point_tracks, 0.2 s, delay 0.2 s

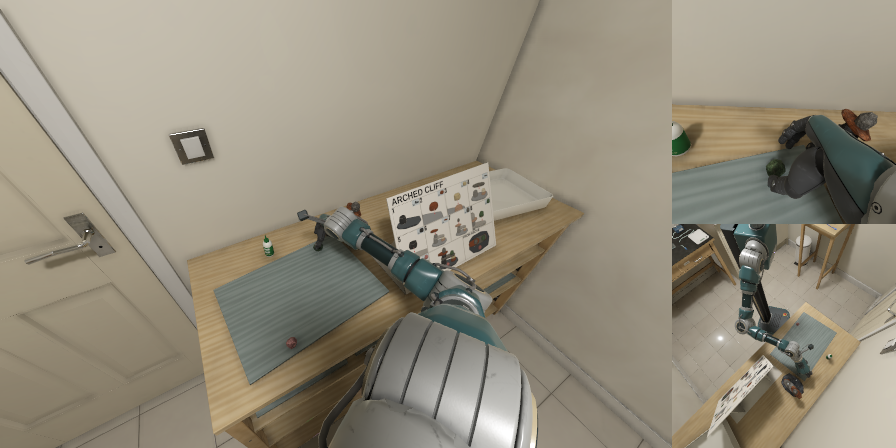R -62 50 875, -34 66 67, 4 -71 71, 50, tips 14 14 125, 24 79 126, 7 79 125, -10 41 66, -21 39 60. Base. Head -57 41. Camera 672, 0 -75 -66
0: (328.2, 213.8, 0.794)
1: (316.0, 245.3, 0.850)
2: (317.9, 230.1, 0.900)
3: (0.014, 0.014, 0.125)
4: (0.024, 0.079, 0.126)
5: (0.007, 0.079, 0.125)
6: (-0.010, 0.041, 0.066)
7: (-0.021, 0.039, 0.060)
base: (0.000, 0.000, 0.000)
head: (-1.000, 0.720)

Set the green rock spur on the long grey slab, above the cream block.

0: (328.2, 216.3, 0.800)
1: (316.1, 247.5, 0.856)
2: (317.9, 232.3, 0.905)
3: (0.015, 0.014, 0.125)
5: (0.006, 0.079, 0.125)
6: (-0.010, 0.041, 0.065)
7: (-0.022, 0.039, 0.059)
head: (-0.998, 0.720)
